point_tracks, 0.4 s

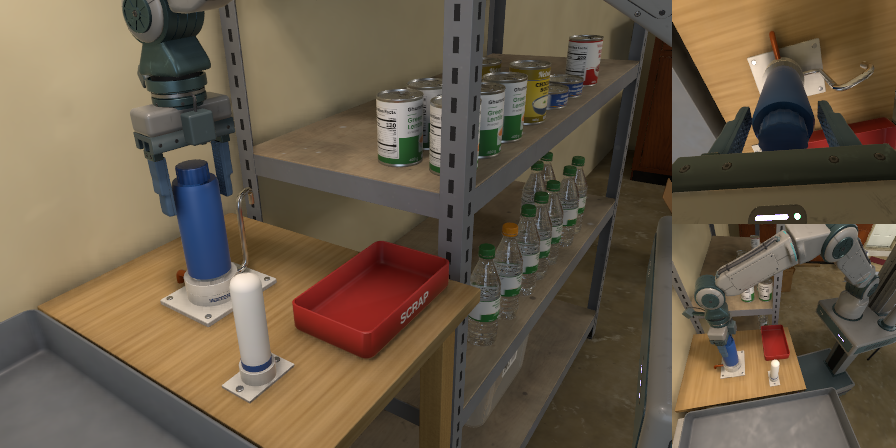R -178 -37 713, 6 90 43, 73 -33 60, 72. Base. Camera 418, -6 -90 -43
0: (179.4, 101.1, 0.661)
1: (163.7, 205.7, 0.685)
2: (226.8, 183.8, 0.740)
base: (0.000, 0.000, 0.000)

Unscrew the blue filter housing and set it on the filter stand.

0: (179.2, 101.1, 0.662)
1: (162.2, 194.8, 0.719)
2: (231.1, 193.7, 0.707)
